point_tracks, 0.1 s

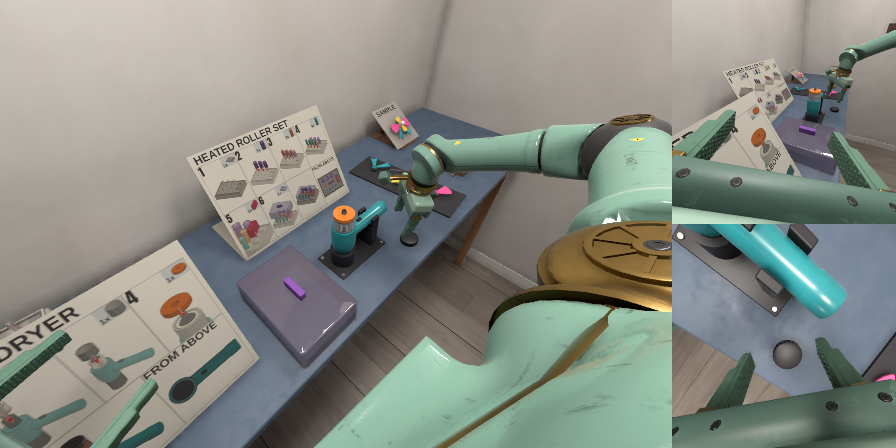R 179 -13 757, -12 61 78, -11 -79 60, 73. L -263 160 314, 33 -57 75, 91 41 -9, 110. Base. Camera 627, 0 -70 -71
0: (417.6, 186.3, 0.663)
1: (406.6, 232.3, 0.729)
2: (397.7, 205.1, 0.784)
10: (-47.2, 510.7, 0.224)
11: (148.1, 393.9, 0.309)
12: (50.8, 340.5, 0.320)
base: (0.000, 0.000, 0.000)

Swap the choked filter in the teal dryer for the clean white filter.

0: (407.5, 180.0, 0.619)
1: (388.1, 226.7, 0.691)
2: (388.5, 197.7, 0.744)
10: (-47.5, 510.7, 0.224)
11: (147.8, 394.0, 0.309)
12: (50.6, 340.6, 0.320)
